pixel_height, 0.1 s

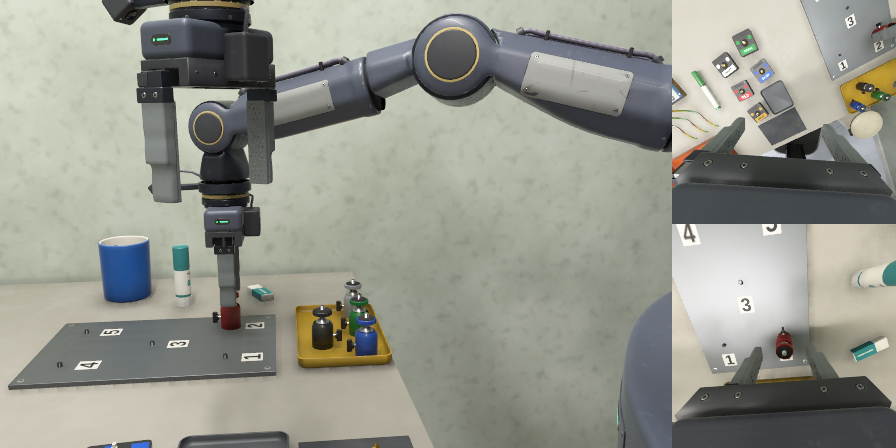R -149 253 824, 0 100 0, -8 0 100, 62. L -99 60 513, 0 100 0, 48 0 88, 110. Camera 313, 0 19 98, 100 1 0

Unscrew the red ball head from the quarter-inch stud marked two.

R230305037500500500500 L218177253500500500500
